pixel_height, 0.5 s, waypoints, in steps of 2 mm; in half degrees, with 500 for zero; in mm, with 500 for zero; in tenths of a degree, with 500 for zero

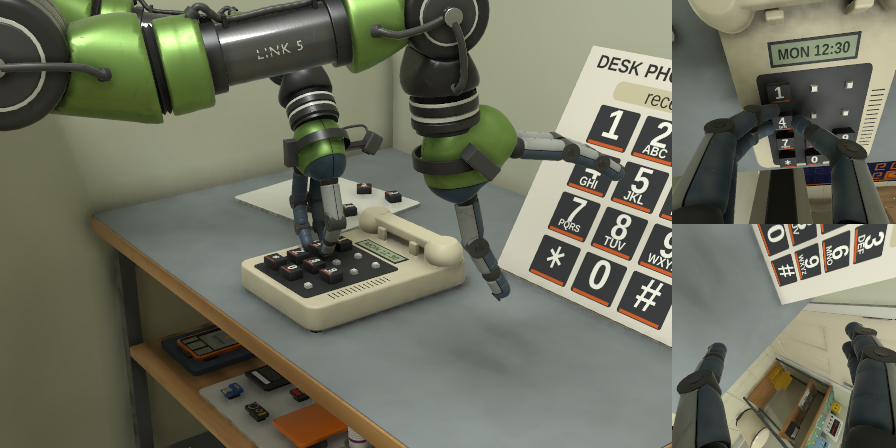R 190 327 847, 71 68 17, 66 -73 15, 126, tips 0 -75 146, 12 74 147, -12 74 147. L -29 445 1117, 0 100 0, 39 0 -92, 15, tips 0 16 145, 12 -13 146, -12 -17 147. Base. Camera 1339, -1 35 93, 100 3 0

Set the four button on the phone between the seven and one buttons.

R549224506501501499500t500500500i500500500m500500500 L321247442500499500486t500493498i500501500m500510497 B500500500
